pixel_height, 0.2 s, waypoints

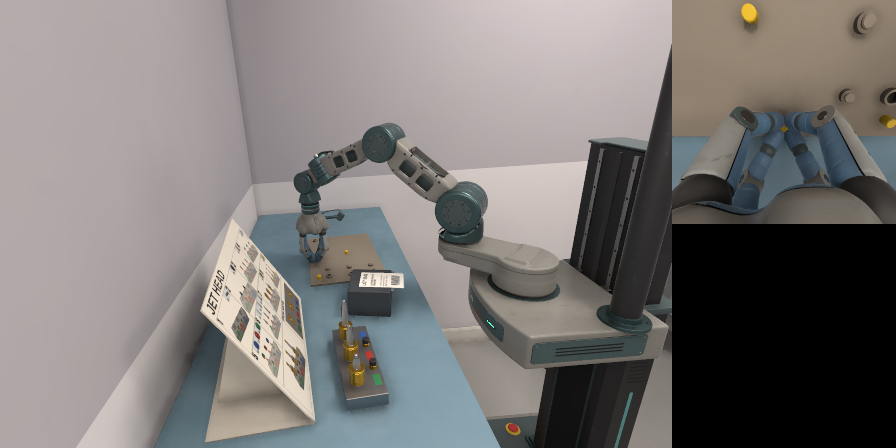R -105 542 1136, 0 100 -1, -63 0 -78, 6, tips 0 -13 158, 13 0 157, 0 13 158, -13 0 158. Base. Camera 568, -2 35 94, 100 6 0

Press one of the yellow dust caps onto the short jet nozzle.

R314253035500500500494t500511494i487500492m500482490r516500491 B500500499
